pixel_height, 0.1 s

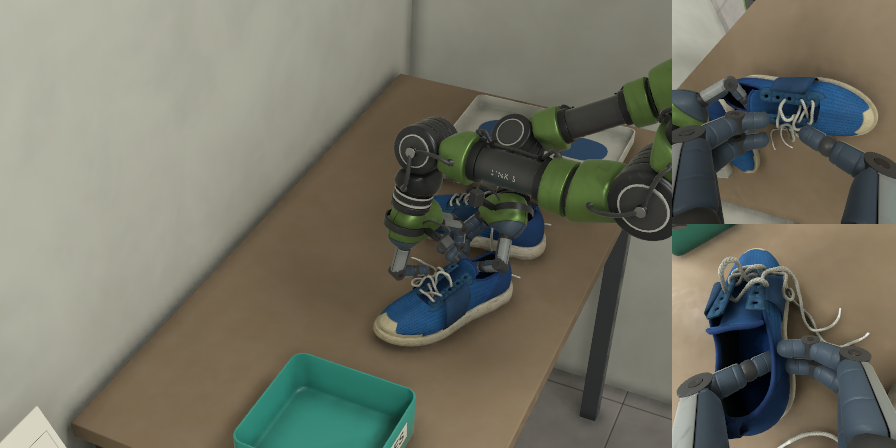R 202 1162 1465, -58 75 -33, -48 2 88, 1, tips 0 -13 126, 12 2 126, -12 7 130. L 148 1092 1390, 36 90 23, -77 43 -48, 28, tips 0 23 130, 12 -22 131, -12 -22 131. Base. Camera 1213, -1 59 81, 100 1 0

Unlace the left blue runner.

R464273041502500502499t500513492i500493497m500488493 L444270110484494506492t500495500i500505500m500505500 B500500500
